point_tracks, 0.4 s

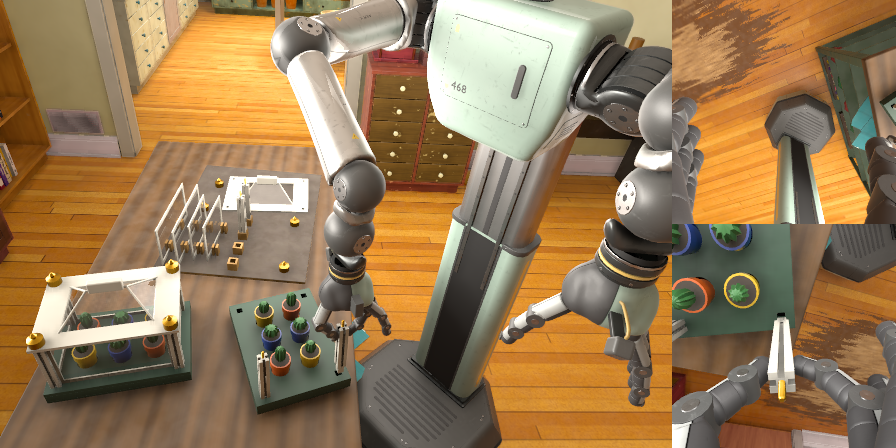R 13 194 869, -3 78 62, 93 -20 30, 12, tips 0 -17 144, 23 77 146, 0 12 145, -23 76 145. L 291 162 588, -6 78 62, -91 -30 29, 126, tips 0 76 145, 23 -74 147, 0 -74 147, -23 -74 147. Base. Camera 847, 6 -79 -61
0: (345.1, 283.2, 0.795)
1: (334.1, 332.2, 0.865)
2: (350.3, 327.6, 0.874)
3: (0.000, -0.017, 0.144)
4: (0.023, 0.077, 0.146)
5: (0.000, 0.012, 0.145)
6: (-0.023, 0.076, 0.145)
10: (612.2, 286.1, 0.514)
11: (511.1, 333.1, 0.609)
12: (636.5, 378.0, 0.567)
13: (0.000, 0.076, 0.145)
14: (0.023, -0.074, 0.147)
15: (0.000, -0.074, 0.147)
16: (-0.023, -0.074, 0.147)
base: (0.000, 0.000, 0.000)

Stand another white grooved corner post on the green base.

0: (347.4, 284.6, 0.802)
1: (337.8, 332.2, 0.873)
2: (348.1, 329.7, 0.879)
3: (0.000, -0.003, 0.138)
5: (0.000, -0.009, 0.135)
10: (612.0, 285.9, 0.514)
11: (511.0, 333.1, 0.609)
12: (636.4, 377.9, 0.567)
